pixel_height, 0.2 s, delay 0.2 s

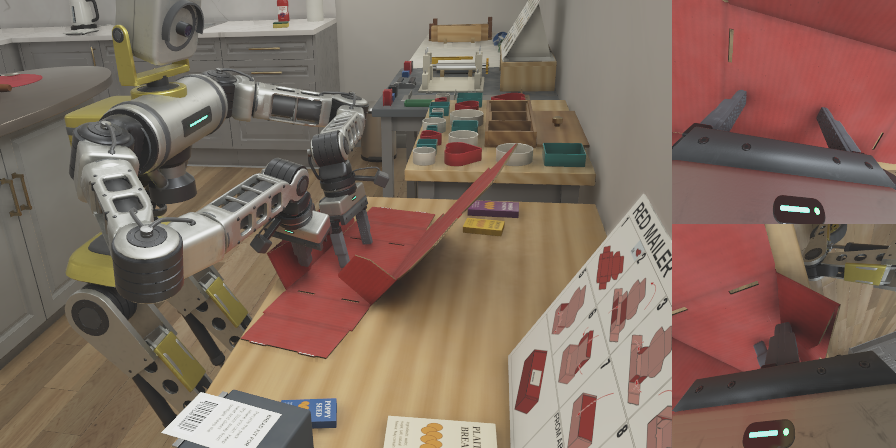R -86 528 1059, 7 90 44, -90 -14 42, 0. L 10 554 1140, 19 98 -9, -42 0 -91, 99. Base. Camera 570, -2 40 92, 100 5 0

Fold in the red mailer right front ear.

R309261056494499503501 L354252008500500501501 B500500500
